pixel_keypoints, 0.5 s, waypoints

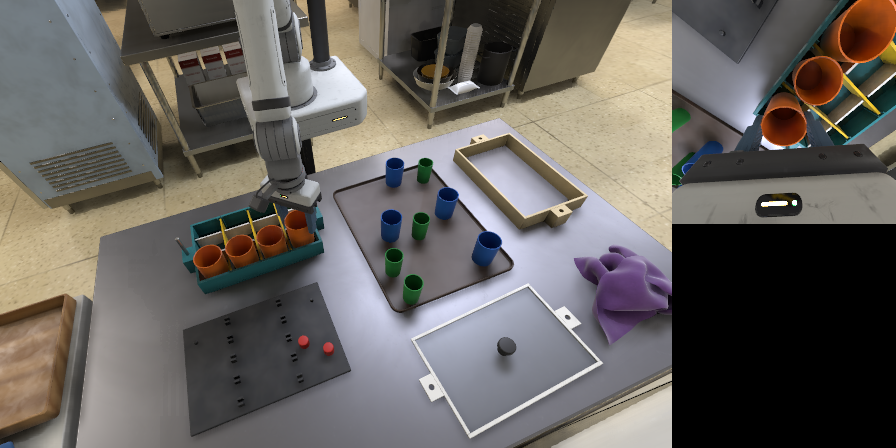R -82 -2 749, 7 64 76, -91 -27 32, 56. Base. Camera 649, -7 -64 -76

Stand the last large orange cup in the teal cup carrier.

R454448523480513517447498521 B501500500
